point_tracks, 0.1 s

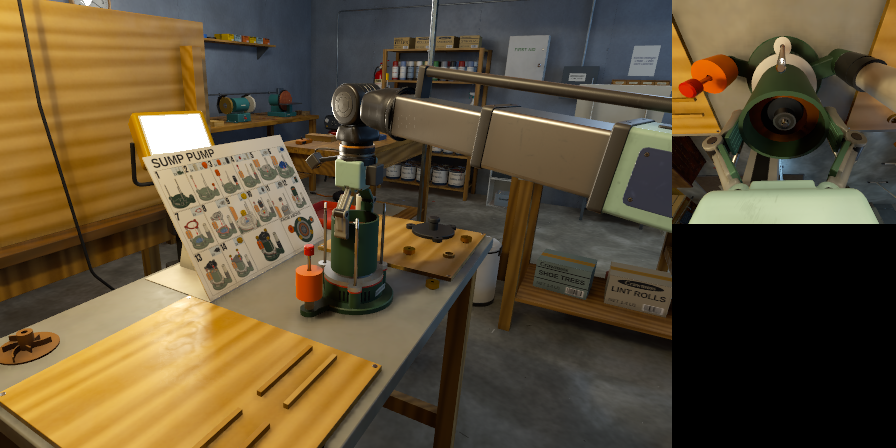R 36 8 826, -2 95 32, 50 -27 82, 88. Base. Camera 406, 2 -95 -32
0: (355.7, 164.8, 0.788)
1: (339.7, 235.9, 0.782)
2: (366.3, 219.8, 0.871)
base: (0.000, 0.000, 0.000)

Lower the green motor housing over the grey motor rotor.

0: (355.7, 166.4, 0.788)
1: (341.6, 236.3, 0.788)
2: (364.7, 222.2, 0.866)
